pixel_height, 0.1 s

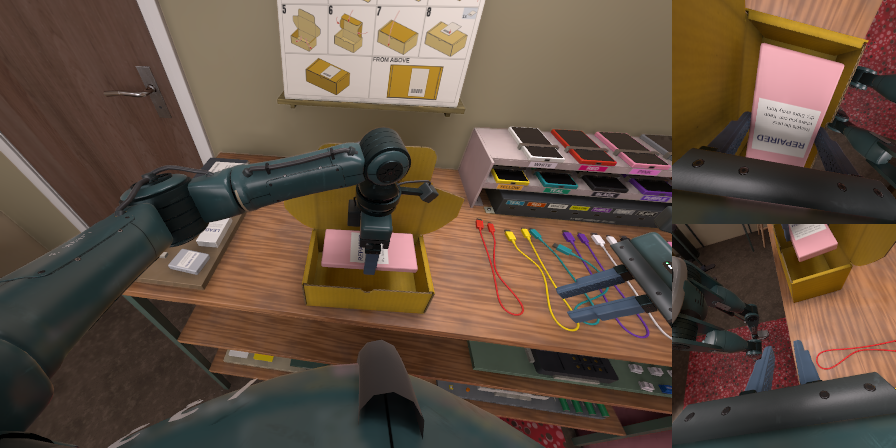R 349 359 195, -64 76 9, 13 -1 99, 28. L 65 402 336, 0 100 6, -8 6 -100, 86. Base. Head 8 45. Camera 518, 0 71 71, 100 0 0

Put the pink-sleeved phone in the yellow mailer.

R573302159 L368247116500500500497 B500500500 E501500
